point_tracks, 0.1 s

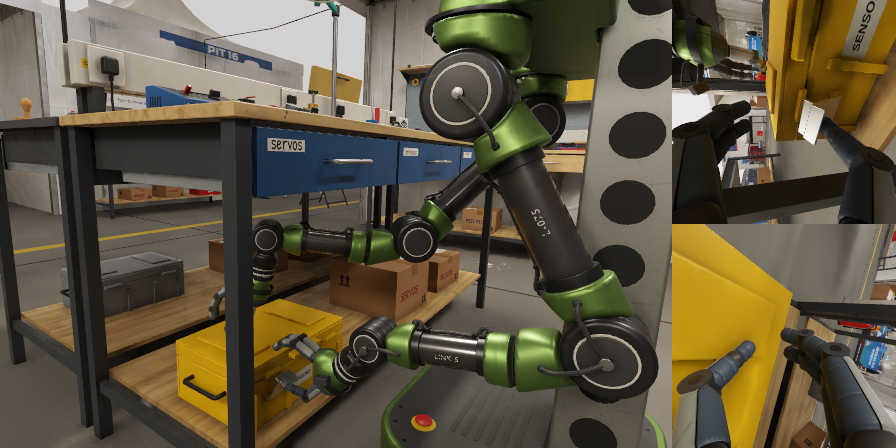R -287 221 970, -77 62 15, -63 -77 -9, 29, tips 0 -41 145, 12 5 147, -12 6 147. L -105 298 838, -83 9 54, 14 99 7, 73, tips 0 46 145, 12 -44 147, -12 -44 147. Camera 585, 2 -99 -17
0: (253.9, 284.3, 0.951)
1: (224.1, 321.1, 0.972)
2: (210.8, 306.0, 0.967)
3: (0.000, -0.041, 0.145)
4: (0.012, 0.005, 0.147)
5: (-0.012, 0.006, 0.147)
10: (332.4, 371.2, 0.773)
11: (288.5, 385.7, 0.841)
12: (281.7, 343.2, 0.835)
13: (0.000, 0.046, 0.145)
14: (0.012, -0.044, 0.147)
15: (-0.012, -0.044, 0.147)

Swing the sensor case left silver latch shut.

0: (253.6, 293.6, 0.955)
1: (221.1, 326.7, 0.975)
2: (214.1, 318.9, 0.972)
3: (0.000, -0.024, 0.142)
4: (0.012, -0.008, 0.140)
5: (-0.012, -0.008, 0.140)
10: (329.8, 367.7, 0.775)
11: (286.1, 382.1, 0.843)
12: (279.5, 340.3, 0.837)
13: (0.000, 0.044, 0.145)
14: (0.012, -0.045, 0.147)
15: (-0.012, -0.045, 0.147)
